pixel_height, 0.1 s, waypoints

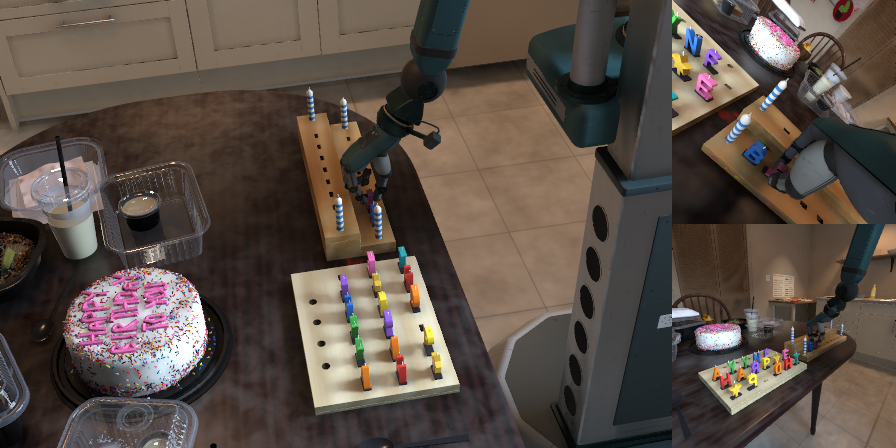R 3 964 1250, 6 100 2, -99 6 -15, 1, tips 15 34 124, 16 56 125, 6 44 72. Base. Camera 1016, -4 63 77, 100 6 0

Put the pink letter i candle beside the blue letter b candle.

R368196051500500500499t500502499i500498499m500500500 B501500500
